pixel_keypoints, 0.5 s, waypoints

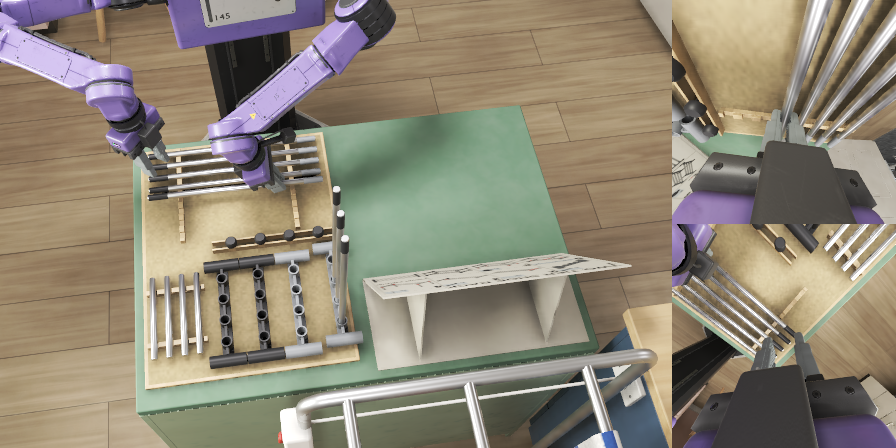R -351 -119 1404, 17 55 82, -50 76 -41, 30. L -125 -87 1536, 35 36 86, -14 -89 43, 11. Base. Camera 1357, 1 -47 -88

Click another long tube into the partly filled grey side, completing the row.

R295346500327393500312421500 L467417436465456442467469444 B500500500
